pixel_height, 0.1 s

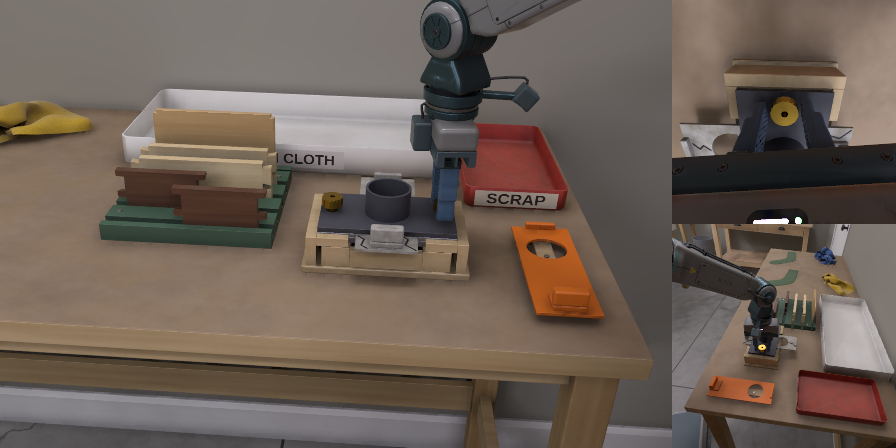R 144 421 853, 0 100 0, 4 0 -100, 34. Camera 496, 1 47 88, 100 -2 0

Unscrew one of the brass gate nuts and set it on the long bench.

R442201076501560501500
